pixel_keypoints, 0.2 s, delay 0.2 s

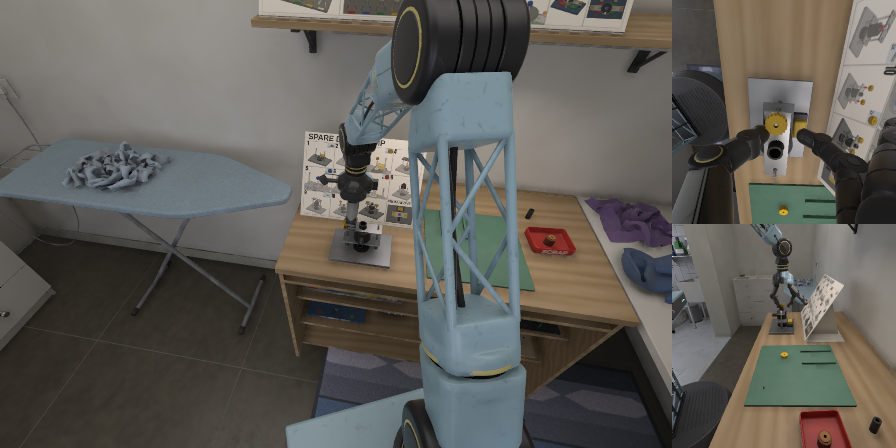R 55 -22 1011, 0 71 71, 17 -70 70, 36, tips 0 -32 177, 30 125 157, 0 27 178, -30 124 158. Camera 1638, 0 -70 -71

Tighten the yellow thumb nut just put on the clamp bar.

R509439511507491513510476506t500503499i500501500m500500500r500502498
